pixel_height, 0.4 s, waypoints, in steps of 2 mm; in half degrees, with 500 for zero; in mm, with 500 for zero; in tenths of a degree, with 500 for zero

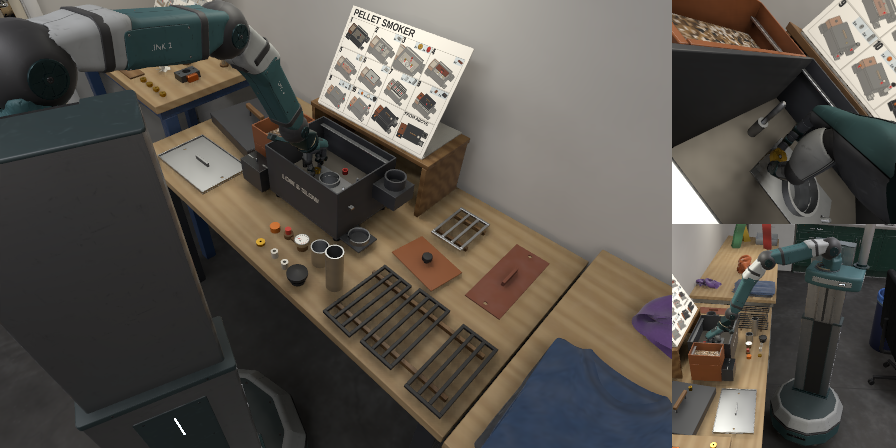R -53 823 1070, 0 100 0, 54 0 84, 9, tips 15 29 124, 15 62 125, 7 44 65. Base. Camera 1658, 1 70 71, 100 -1 0

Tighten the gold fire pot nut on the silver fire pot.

R315167418500500500506t499495500i501505500m500501501 B500500500
